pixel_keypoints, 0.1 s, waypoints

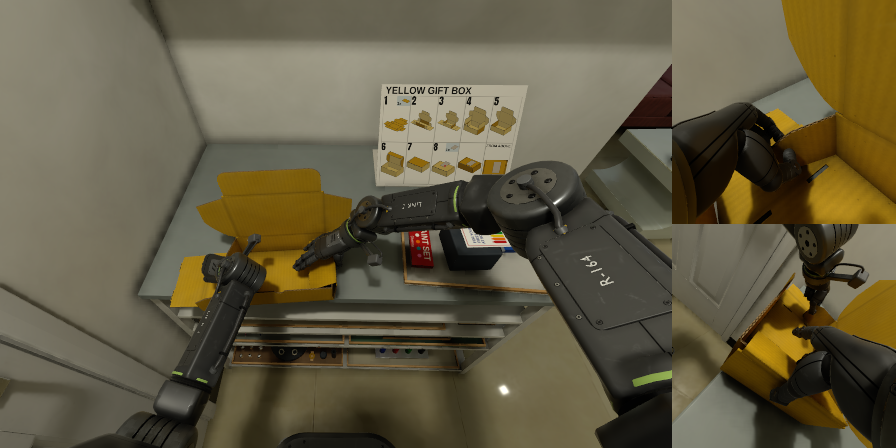R -17 104 735, -2 63 78, -100 1 -3, 81, tips 7 21 106, 22 112 90, 14 120 94, -11 80 104, -27 96 80. L -275 102 770, -1 19 98, 98 18 -3, 0, tips 18 -30 90, 17 -42 91, 6 -38 53, -9 -36 47, -18 -35 42. Base. Camera 1455, 0 -63 -78

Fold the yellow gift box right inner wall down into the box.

R489521504508564502472565503t501507499i499503497m502498501r499497500l500499500 L372554506396561505386559505t500484492i503515487m500501501r500501501l501501501 B500500500
